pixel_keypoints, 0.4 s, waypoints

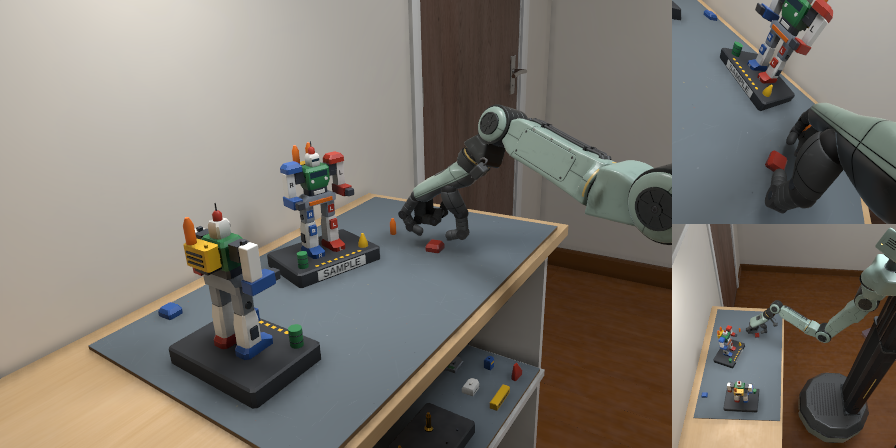R 202 28 1110, 6 93 36, -85 -14 51, 30, tips 22 22 129, 22 90 130, 8 52 89, -13 49 79. Base. Camera 476, -8 -93 -36

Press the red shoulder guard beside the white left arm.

R597436501607523503588517500t500500500i500500500m500500500r500500499 B500500500
